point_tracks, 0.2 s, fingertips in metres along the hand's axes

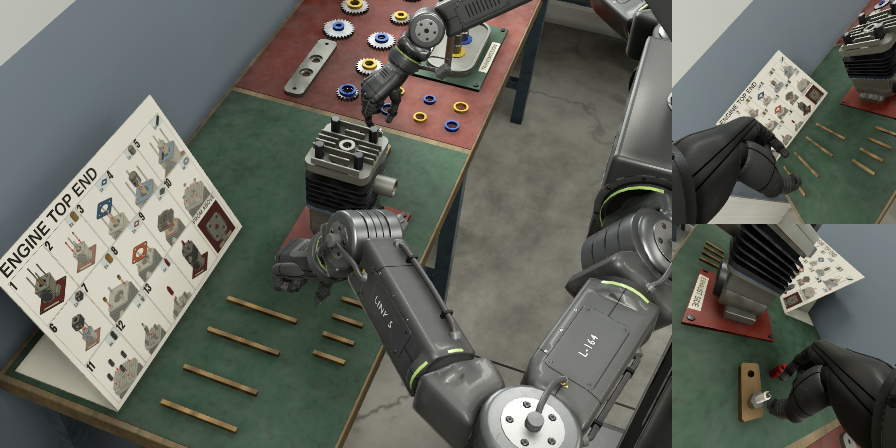R 86 -200 1649, -1 69 73, -89 33 -32, 15, tips 12 20 104, 13 59 105, 5 37 62, -8 34 55, -18 33 50. L -38 86 1129, 0 68 73, 79 45 -42, 14, tips 13 -20 105, 13 -58 106, 5 -36 62, -8 -34 56, -18 -33 50. Base. Camera 1954, 1 -68 -73
0: (382.3, 69.4, 1.562)
1: (387.0, 117.4, 1.655)
2: (371.4, 122.6, 1.643)
3 thumb: (0.012, 0.020, 0.104)
4 index: (0.013, 0.059, 0.105)
5 middle: (0.005, 0.037, 0.062)
6 ring: (-0.008, 0.034, 0.055)
7 little: (-0.018, 0.033, 0.050)
10: (304.3, 226.2, 1.042)
11: (316.3, 294.0, 1.122)
12: (296.3, 281.6, 1.137)
13 thumb: (0.013, -0.020, 0.105)
14 index: (0.013, -0.058, 0.106)
15 middle: (0.005, -0.036, 0.062)
16 ring: (-0.008, -0.034, 0.056)
17 little: (-0.018, -0.033, 0.050)
base: (0.000, 0.000, 0.000)

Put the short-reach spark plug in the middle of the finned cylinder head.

0: (382.6, 73.8, 1.567)
1: (387.2, 121.0, 1.661)
2: (371.9, 126.3, 1.649)
3 thumb: (0.013, 0.020, 0.105)
4 index: (0.013, 0.059, 0.106)
13 thumb: (0.013, -0.021, 0.105)
16 ring: (-0.008, -0.034, 0.055)
17 little: (-0.017, -0.033, 0.050)
